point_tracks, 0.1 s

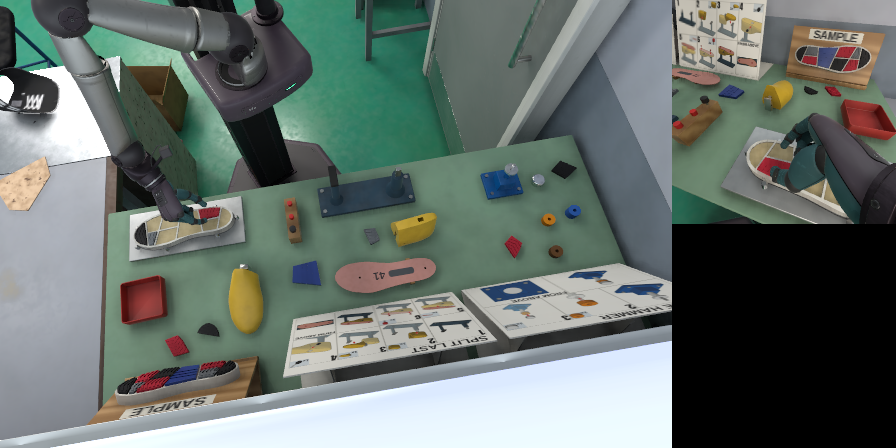R -364 -32 1187, 59 20 78, 14 93 -35, 19, tips 15 23 124, 15 69 125, 7 44 67, -10 41 59, -22 40 53. Base. Camera 1999, -6 -35 -93
0: (162.1, 200.5, 1.093)
1: (201.4, 204.8, 1.193)
2: (201.9, 217.8, 1.180)
3: (0.015, 0.023, 0.124)
4: (0.015, 0.069, 0.125)
5: (0.007, 0.044, 0.067)
6: (-0.010, 0.041, 0.059)
7: (-0.022, 0.040, 0.053)
base: (0.000, 0.000, 0.000)

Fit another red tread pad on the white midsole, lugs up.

0: (149.2, 217.0, 1.079)
1: (194.8, 222.9, 1.164)
2: (192.4, 236.6, 1.151)
4: (0.015, 0.070, 0.125)
5: (0.006, 0.044, 0.073)
6: (-0.010, 0.041, 0.061)
7: (-0.021, 0.038, 0.056)
